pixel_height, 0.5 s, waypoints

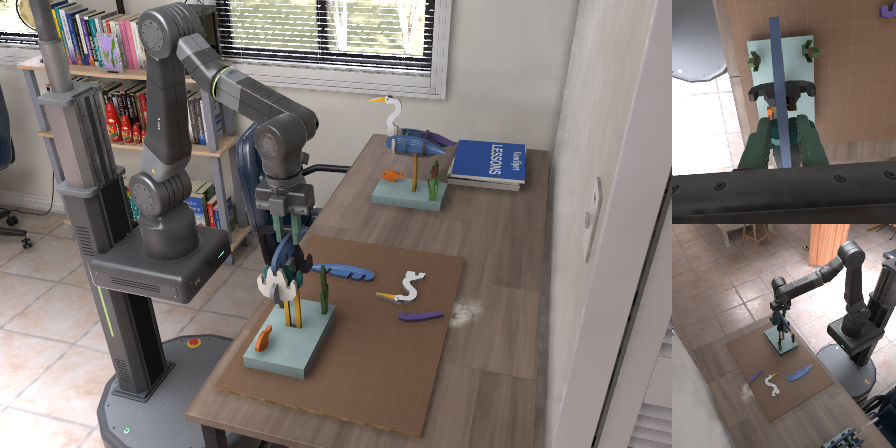R -118 677 1071, 1 100 1, 95 0 -31, 25. Base. Camera 952, -1 52 86, 100 3 0

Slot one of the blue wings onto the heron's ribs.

R288236272500500499475 B500500500
